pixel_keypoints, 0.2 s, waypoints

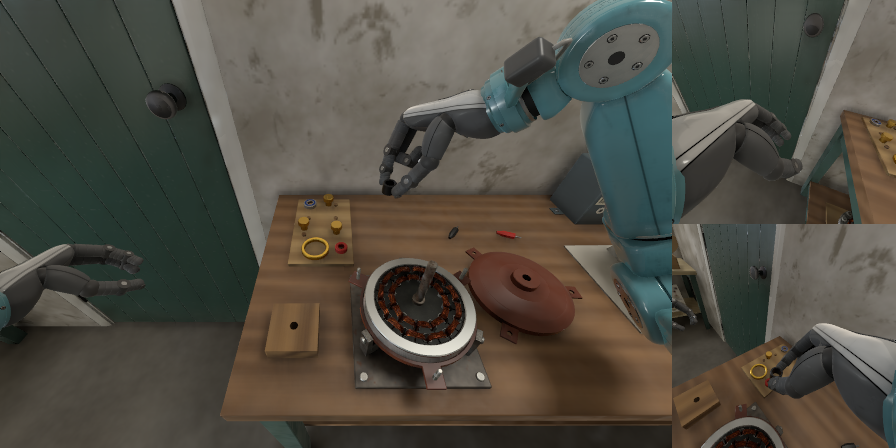R 78 -59 354, -45 78 44, -44 -62 65, 6, tips 15 30 125, 16 60 126, 7 44 69. L -318 77 401, 63 22 74, 57 52 -64, 34, tips 15 -22 124, 21 -71 125, 4 -71 125. Base. Head 0 43. Camera 415, 0 -73 -68

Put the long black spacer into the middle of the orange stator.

R669374336605522355593507348t501506498i501493498m500500500 L178560499298590496296554503t500500500i501500500m500500500 B500500500 E500500
